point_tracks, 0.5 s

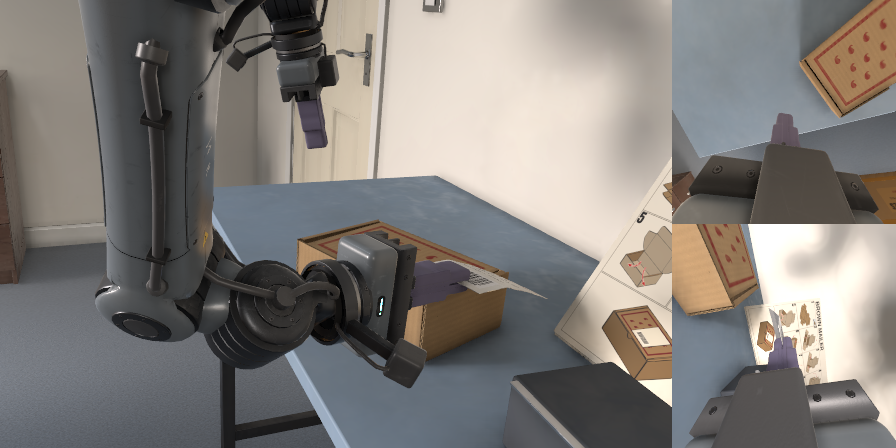R 109 51 600, 81 -9 58, 10 -95 -29, 0. L -29 -124 914, 17 87 46, -16 49 -86, 0. Base. Camera 382, 5 -94 -33
0: (349.4, 296.2, 0.530)
1: (447.6, 285.9, 0.603)
2: (450.9, 266.3, 0.597)
10: (299.5, 55.7, 0.859)
11: (314.1, 140.3, 0.906)
12: (316.7, 135.2, 0.923)
base: (0.000, 0.000, 0.000)

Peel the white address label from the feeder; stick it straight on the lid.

0: (349.6, 296.1, 0.530)
1: (447.8, 285.9, 0.603)
2: (451.0, 266.4, 0.597)
10: (299.7, 55.8, 0.859)
11: (314.3, 140.3, 0.906)
12: (316.9, 135.2, 0.923)
base: (-0.010, 0.020, 0.105)
